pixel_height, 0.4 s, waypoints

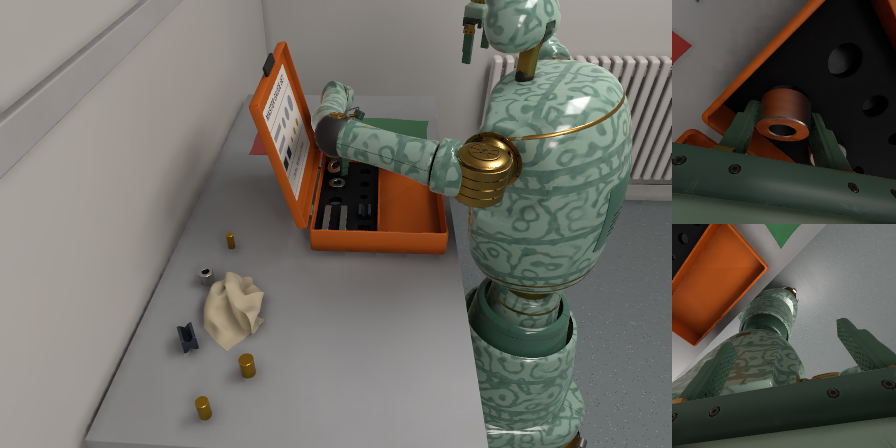R 340 495 1306, 0 100 0, 56 0 83, 110. L -14 812 1280, -1 100 -1, 51 0 -86, 53. Base. Camera 861, -2 62 78, 100 2 0

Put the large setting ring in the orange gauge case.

R476050367500500500500 L337162061493501512491 B500500500
